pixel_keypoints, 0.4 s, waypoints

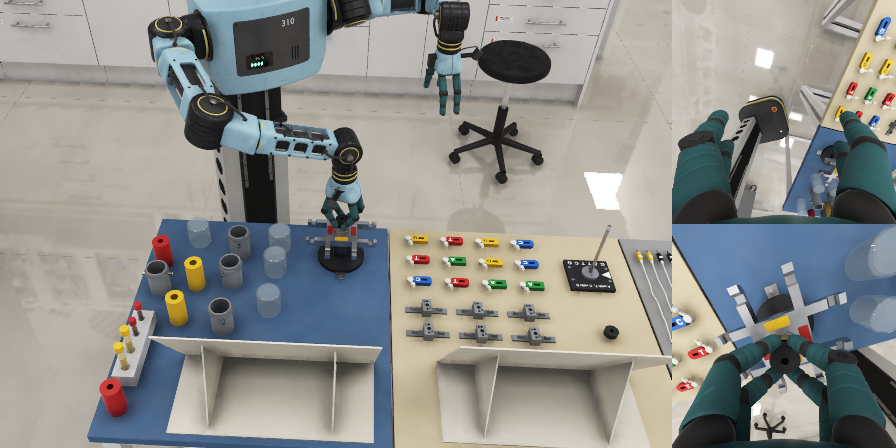R 17 -11 1617, -2 73 68, -93 -26 25, 5, tips 19 -10 130, 19 11 131, -19 9 130, -19 -8 130. L 275 -334 1715, -2 73 68, 21 67 -71, 112, tips 19 66 131, 19 -66 131, -19 -66 131, -19 66 131. Base. Camera 1226, 2 -73 -68

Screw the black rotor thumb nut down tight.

R507436500506495498505488502t499512495i500482491m500484492r500517491 L610246500 B500500500
